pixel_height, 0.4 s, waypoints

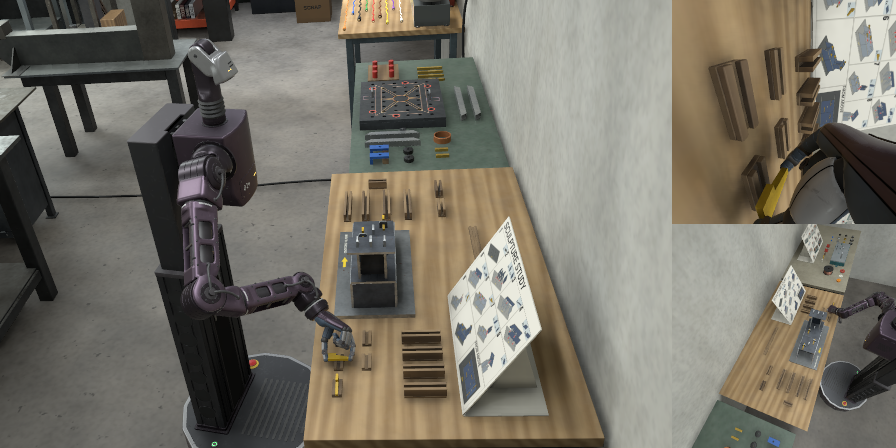R -79 1220 1222, -3 70 -71, 100 1 -4, 32, tips 13 7 105, 13 67 105, 5 37 53, -8 34 48, -17 32 45. Base. Camera 1246, -4 56 83, 100 7 0

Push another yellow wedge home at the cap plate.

R342353045521511498485t500515499i501486498m500500500r500499500l500500500 B500500500
